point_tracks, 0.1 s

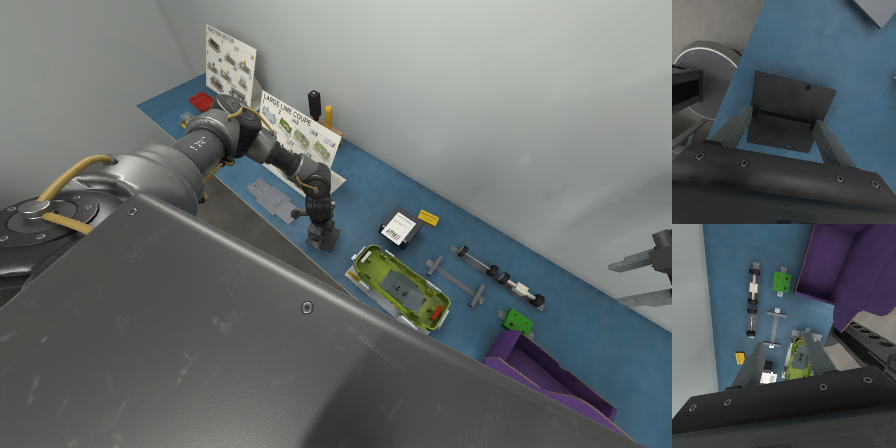R 510 105 397, 0 48 87, -30 83 -46, 52. L -51 43 847, 0 49 87, 37 -81 45, 85. Base. Camera 1617, 0 -49 -87
0: (729.4, 259.1, 0.292)
1: (619.2, 263.7, 0.413)
2: (631.1, 303.1, 0.380)
10: (319.7, 218.2, 0.742)
11: (327.0, 223.1, 0.871)
12: (315.8, 246.3, 0.823)
base: (0.000, 0.000, 0.000)

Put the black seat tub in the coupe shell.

0: (729.6, 259.2, 0.291)
1: (619.3, 263.8, 0.413)
2: (631.2, 303.2, 0.380)
10: (319.7, 218.2, 0.743)
11: (325.0, 227.4, 0.862)
12: (318.1, 241.7, 0.833)
